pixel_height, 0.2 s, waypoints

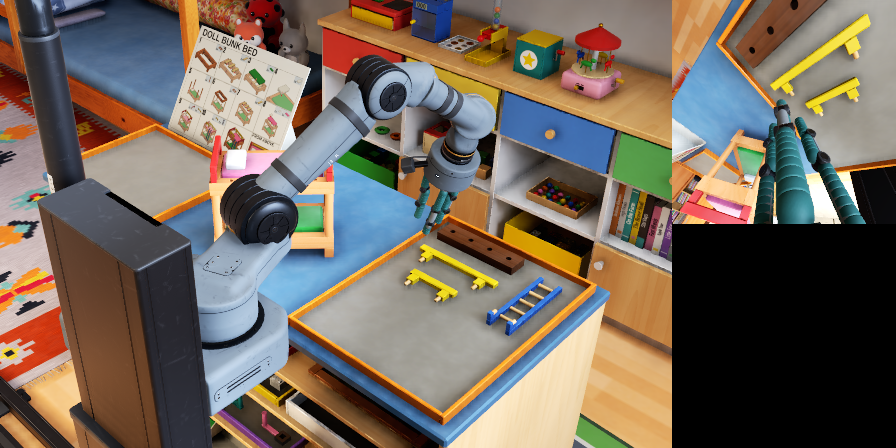R 200 983 1501, -18 95 27, 75 31 -59, 35. Base. Camera 1106, 0 55 83, 100 -1 0

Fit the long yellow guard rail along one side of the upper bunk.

R444234086507504517500
